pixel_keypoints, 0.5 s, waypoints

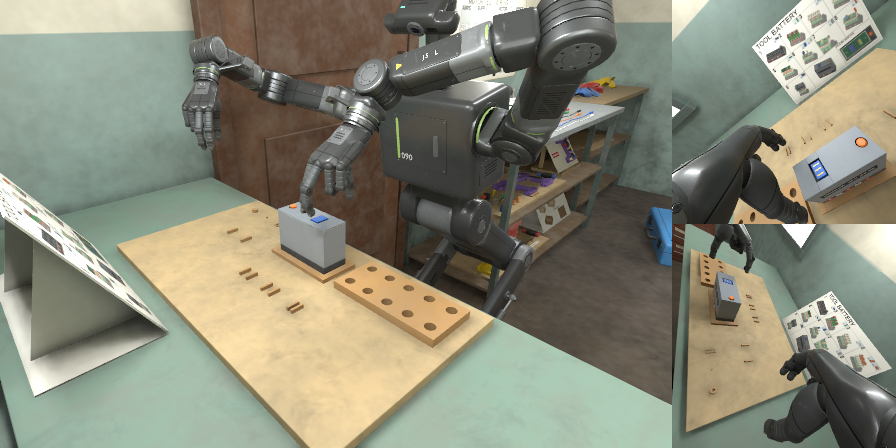R -305 -208 1035, 1 90 43, -4 43 -90, 65, tips 15 7 124, 24 87 125, 6 87 126, -10 40 66, -21 39 60. L -12 -44 774, -1 90 43, 73 -29 62, 89, tips 15 5 124, 24 -99 126, 6 -99 126, -10 -40 66, -21 -39 59. Base. Camera 468, -1 -90 -43

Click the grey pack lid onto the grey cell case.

R369298500t500500500i500500500m500500500r500500500l499500500 L540364363560460380513488363t500500500i500500500m500499500r500500500l500500500 B500500500
